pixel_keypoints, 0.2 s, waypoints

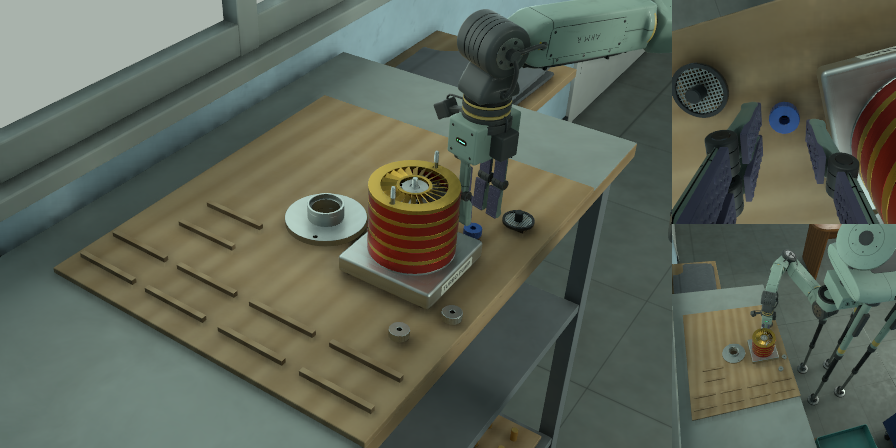R 196 -26 1253, 1 81 59, -78 37 -50, 33. Base. Camera 780, -1 -81 -59

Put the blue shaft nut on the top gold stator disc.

R645372506
